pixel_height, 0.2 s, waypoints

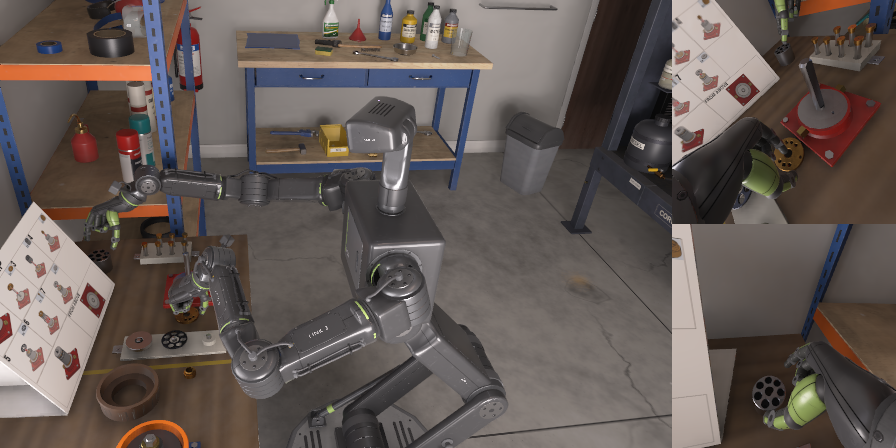R -596 909 1263, -16 89 -42, -93 0 37, 49, tips 15 3 125, 15 90 125, 6 44 75, -10 40 66, -21 39 60. L -303 962 1062, 8 99 12, 98 -6 -19, 16, tips 15 -25 124, 15 -69 126, 6 -43 75, -10 -40 66, -22 -39 60. Base. Camera 992, 3 54 84, 100 -6 0

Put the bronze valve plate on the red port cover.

R099240083500500500499t500500500i500500500m501500500r500499500l500500500 L192309028500500500499t500500500i500501499m500500500r500500500l500500500
